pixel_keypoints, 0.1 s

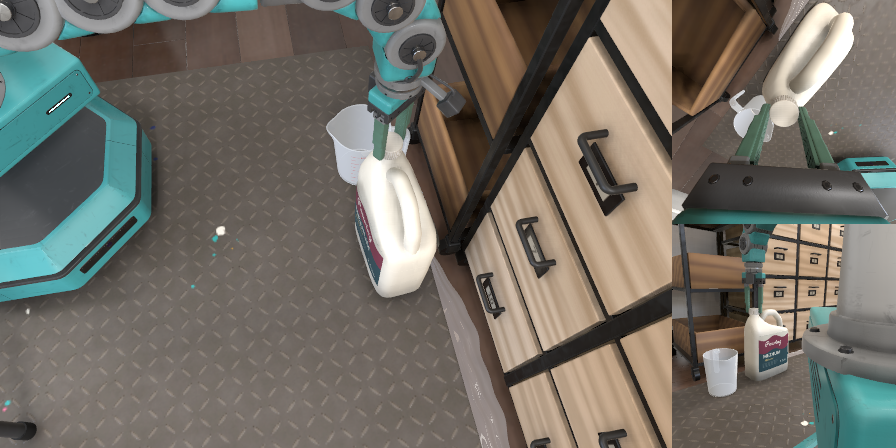R 86 -130 760, 1 44 90, -69 65 -31, 40. Camera 917, -1 -45 -89

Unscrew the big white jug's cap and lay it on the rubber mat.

R559304504561366502543396505
